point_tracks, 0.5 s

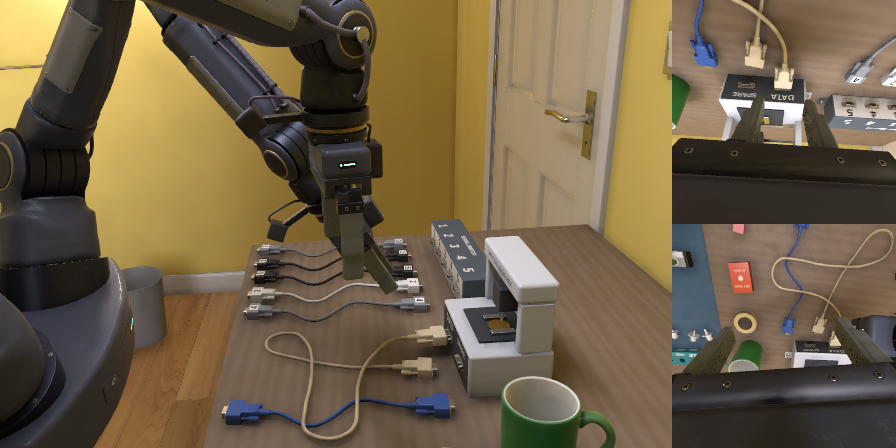R 7 23 662, 5 93 36, -17 -34 92, 110. L 70 73 846, 55 77 31, -2 -36 93, 42. Camera 1304, -5 -93 -36
0: (335.7, 137.3, 0.619)
1: (352.9, 268.4, 0.602)
2: (331.1, 223.9, 0.722)
10: (338.0, 208.3, 0.809)
11: (382.9, 265.3, 0.874)
12: (387.1, 284.6, 0.817)

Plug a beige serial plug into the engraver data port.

0: (335.9, 137.5, 0.619)
1: (353.4, 268.6, 0.602)
2: (331.5, 224.1, 0.722)
10: (335.0, 203.7, 0.806)
11: (379.9, 261.4, 0.872)
12: (383.9, 280.5, 0.814)
